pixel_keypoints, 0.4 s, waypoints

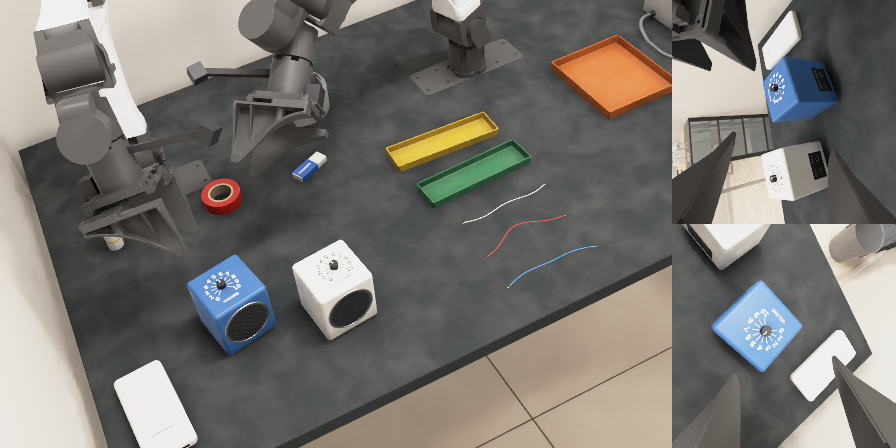R -189 13 1040, 36 87 34, 0 37 -93, 74. L -123 -85 1127, -15 98 -14, 22 17 96, 75. Camera 1728, -12 -67 -73

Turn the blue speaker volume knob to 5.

done
